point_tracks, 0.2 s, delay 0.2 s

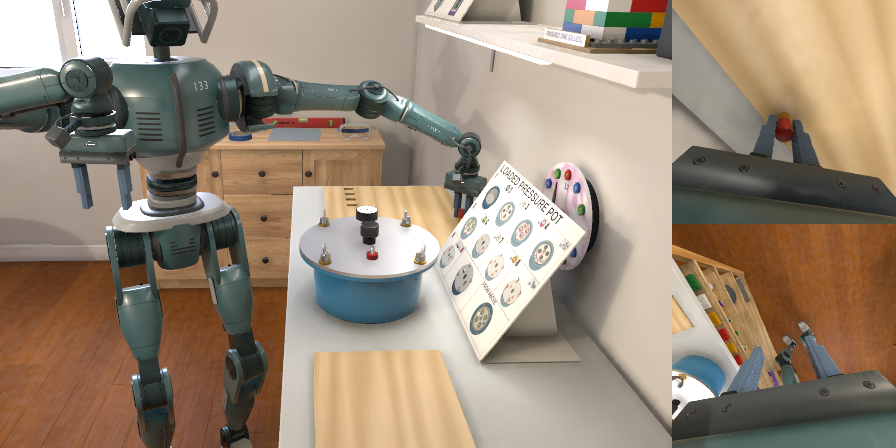R -392 -39 953, -1 92 39, -100 -3 3, 58. L 367 -28 1620, -1 91 40, -73 -28 63, 22. Base. Camera 635, 1 -92 -39
0: (94.8, 131.4, 0.905)
1: (128.3, 200.9, 0.951)
2: (83.5, 199.8, 0.954)
10: (465.4, 174.3, 1.571)
11: (455.0, 211.5, 1.633)
12: (467.4, 215.4, 1.607)
base: (0.000, 0.000, 0.000)

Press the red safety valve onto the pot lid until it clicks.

10: (465.6, 172.3, 1.569)
11: (458.4, 210.6, 1.624)
12: (464.3, 212.5, 1.611)
